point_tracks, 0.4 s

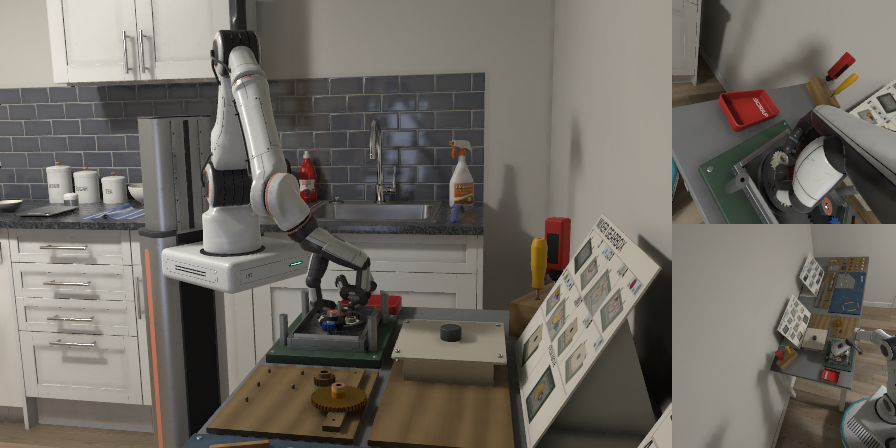R 13 184 1433, 3 98 17, 97 -6 22, 11, tips 25 44 155, 25 90 157, 9 61 105, -14 57 93, -31 56 84. Base. Camera 471, -2 -98 -17
0: (339.8, 254.7, 1.413)
1: (334.1, 311.4, 1.430)
2: (348.4, 310.0, 1.437)
3: (0.025, 0.044, 0.155)
4: (0.025, 0.090, 0.157)
5: (0.009, 0.061, 0.105)
6: (-0.014, 0.057, 0.093)
7: (-0.031, 0.056, 0.084)
base: (0.000, 0.000, 0.000)

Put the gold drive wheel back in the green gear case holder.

0: (339.9, 254.7, 1.413)
1: (336.2, 311.2, 1.431)
2: (346.5, 310.3, 1.436)
3: (0.025, 0.050, 0.155)
4: (0.025, 0.086, 0.157)
5: (0.009, 0.062, 0.105)
7: (-0.030, 0.056, 0.084)
